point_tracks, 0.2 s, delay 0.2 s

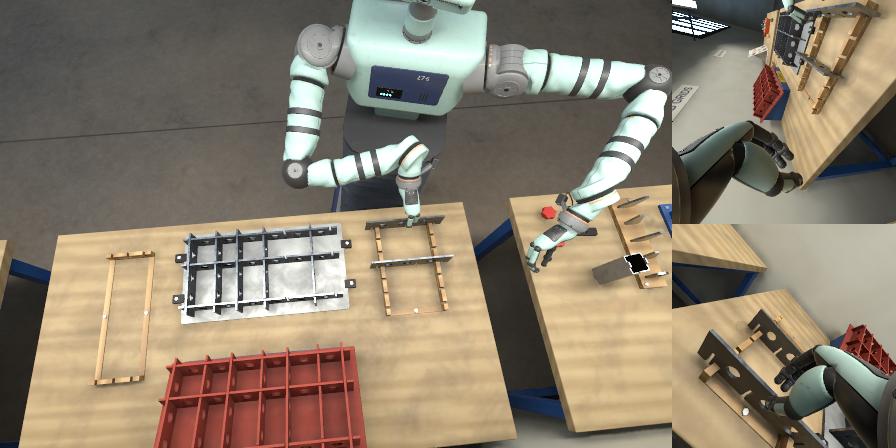R 206 -22 1063, 0 36 93, 9 93 -36, 17, tips 13 24 105, 18 55 106, 4 54 106. L 500 100 918, 11 82 56, 94 -27 21, 17, tips 12 -24 105, 18 -54 106, 3 -54 105. Base. Camera 1069, 0 -36 -93
0: (416.0, 197.2, 0.951)
1: (406.3, 209.3, 1.070)
2: (408.4, 221.3, 1.056)
3: (0.013, 0.024, 0.105)
4: (0.018, 0.055, 0.106)
5: (0.004, 0.054, 0.106)
10: (548.4, 223.7, 0.850)
11: (544.3, 261.2, 0.922)
12: (531.8, 265.7, 0.914)
13: (0.012, -0.024, 0.105)
14: (0.018, -0.054, 0.106)
15: (0.003, -0.054, 0.105)
base: (0.000, 0.000, 0.000)

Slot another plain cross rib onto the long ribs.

0: (413.9, 200.8, 0.971)
1: (404.5, 212.2, 1.090)
2: (406.6, 224.1, 1.076)
3: (0.013, 0.025, 0.105)
10: (548.3, 223.7, 0.850)
11: (544.3, 261.2, 0.922)
12: (531.6, 265.8, 0.914)
13: (0.013, -0.024, 0.105)
14: (0.018, -0.055, 0.106)
